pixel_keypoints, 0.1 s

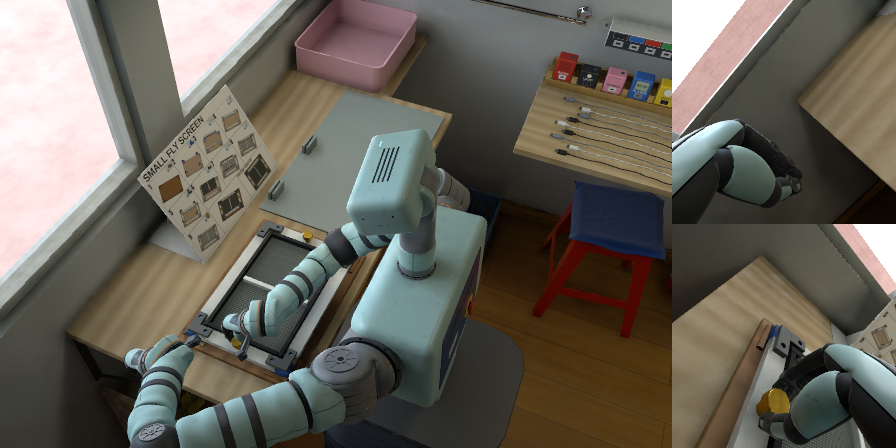R -232 277 1525, 0 67 74, -77 -48 43, 21, tips 13 22 104, 18 57 105, 3 56 105. L -412 323 1394, -8 63 77, 90 37 -21, 0, tips 12 -35 104, 18 -42 105, 4 -41 105. Base. Camera 1384, 0 -66 -75

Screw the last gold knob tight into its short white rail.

R395631499405679502398668498t502514496i500490498m500496499 L301681500t501496499i500503499m500501500 B500500500
